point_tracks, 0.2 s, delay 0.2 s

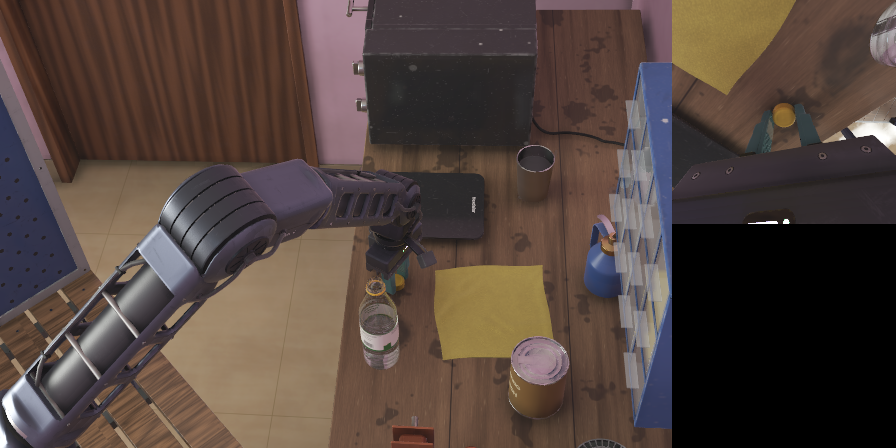R 110 102 1871, 8 65 75, -58 65 -49, 31. Camera 1513, -8 -65 -76
0: (392.5, 236.7, 1.781)
1: (402.8, 269.5, 1.884)
2: (387.6, 288.1, 1.859)

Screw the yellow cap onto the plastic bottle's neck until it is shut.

0: (388.1, 208.0, 1.697)
1: (393.2, 249.1, 1.793)
2: (389.3, 257.7, 1.781)
